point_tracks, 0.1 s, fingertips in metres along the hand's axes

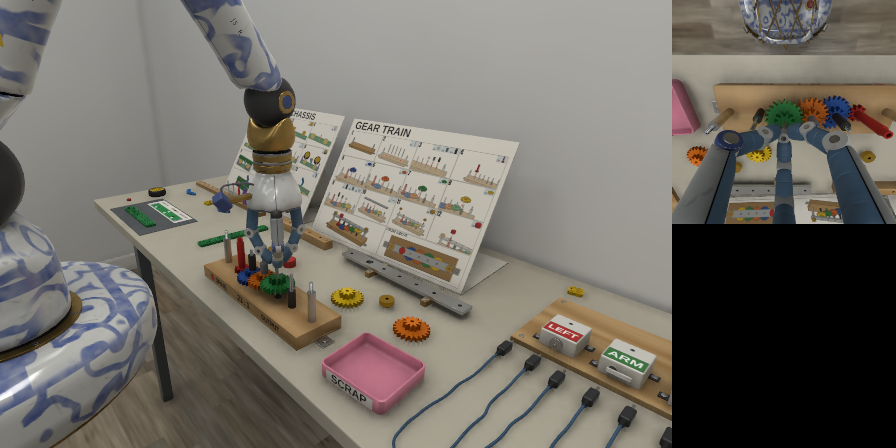R -98 55 716, -1 93 37, -19 -36 91, 9, tips 0 -13 145, 11 6 145, -11 7 145. Base. Camera 415, 1 -93 -37
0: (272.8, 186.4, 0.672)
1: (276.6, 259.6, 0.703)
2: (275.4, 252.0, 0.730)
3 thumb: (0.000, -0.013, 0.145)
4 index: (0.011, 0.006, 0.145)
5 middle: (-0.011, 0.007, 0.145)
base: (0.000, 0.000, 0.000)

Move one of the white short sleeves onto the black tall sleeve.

0: (277.2, 180.0, 0.664)
1: (280.5, 253.2, 0.698)
2: (279.6, 248.1, 0.717)
3 thumb: (0.000, -0.007, 0.142)
4 index: (0.004, 0.002, 0.141)
5 middle: (-0.003, 0.002, 0.141)
